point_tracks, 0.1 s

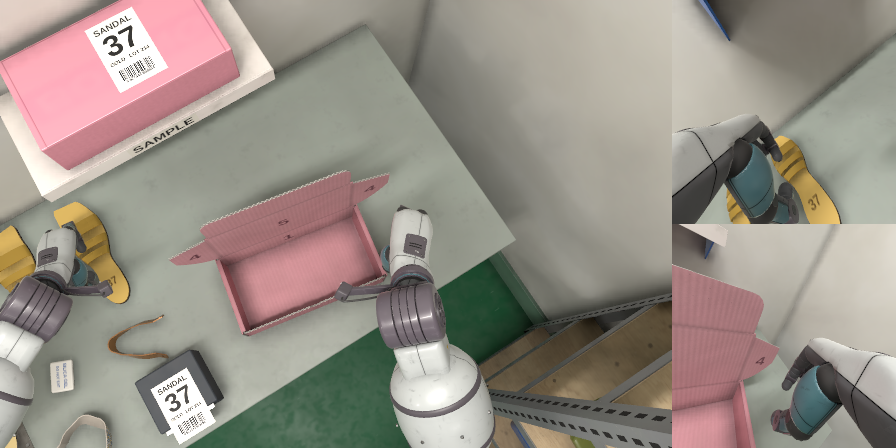R 106 27 1078, -7 7 100, 31 -95 9, 20, tips 21 30 153, 22 86 154, 8 54 93. L -487 76 1174, 0 25 97, 38 90 -23, 22, tips 24 -28 136, 25 -86 135, 8 -54 89. Base. Camera 1245, 0 -24 -97
0: (407.0, 235.2, 0.958)
1: (390.9, 249.0, 1.076)
2: (397.7, 227.7, 1.079)
3: (0.021, 0.030, 0.153)
4: (0.022, 0.086, 0.154)
5: (0.008, 0.054, 0.093)
10: (57.3, 249.3, 1.058)
11: (87.9, 271.8, 1.170)
12: (81.8, 252.2, 1.179)
13: (0.024, -0.028, 0.136)
14: (0.025, -0.086, 0.135)
15: (0.008, -0.054, 0.089)
base: (0.000, 0.000, 0.000)

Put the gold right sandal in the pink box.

0: (407.2, 235.2, 0.958)
1: (391.0, 249.1, 1.076)
2: (397.8, 227.6, 1.080)
3: (0.022, 0.030, 0.153)
10: (56.5, 238.5, 1.076)
11: (88.5, 262.0, 1.188)
12: (78.3, 241.2, 1.198)
13: (0.024, -0.024, 0.134)
14: (0.024, -0.093, 0.135)
15: (0.008, -0.054, 0.093)
